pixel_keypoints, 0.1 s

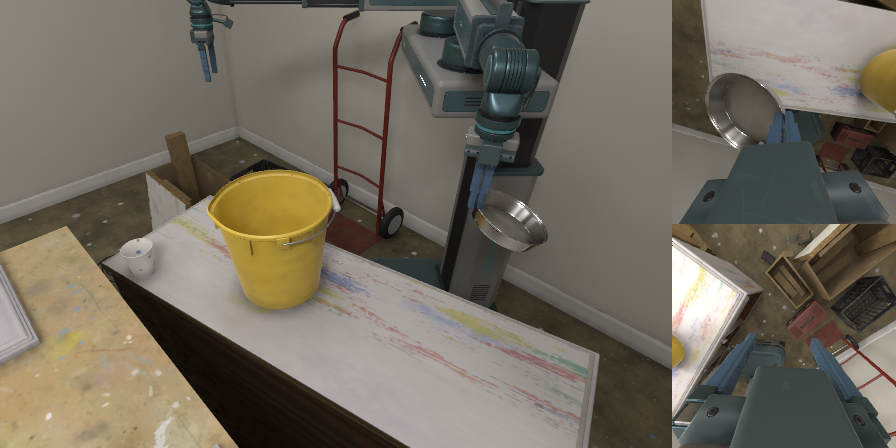R -416 -502 1361, 0 79 61, 0 -61 79, 80. L 261 -42 760, -1 80 61, -95 -20 25, 3. Camera 794, 0 -80 -61

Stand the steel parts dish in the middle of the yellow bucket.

R368217501372282500379268500 L628373513611459509620460513
